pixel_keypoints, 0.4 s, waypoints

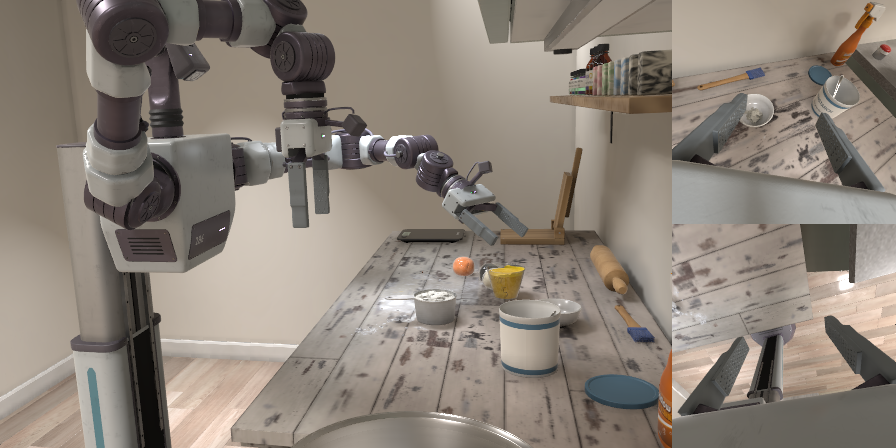R -36 -18 978, 5 98 18, -25 19 -95, 104. L 350 21 1331, 57 61 -54, -76 15 -63, 93. Camera 470, -5 -98 -18

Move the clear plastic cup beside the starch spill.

R470361501 L618469606640518609670504610
